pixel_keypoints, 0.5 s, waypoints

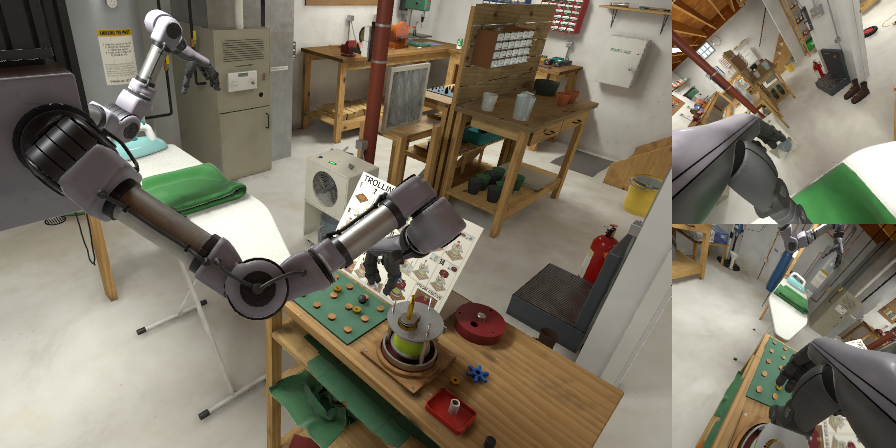R 93 125 923, -7 86 50, -55 -46 70, 25, tips 15 27 124, 22 67 125, 5 67 125, -11 40 66, -27 38 59. L -448 -450 1462, -7 86 51, -73 30 -61, 96, tips 15 12 123, 26 -105 124, 5 -106 125, -16 -106 122, -40 -102 103. Base. Camera 805, 7 -86 -51

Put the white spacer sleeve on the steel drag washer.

R551515499551597497536578502t500500500i500500500m500500500r500500499l500500500 L362240500t500500500 B537386501
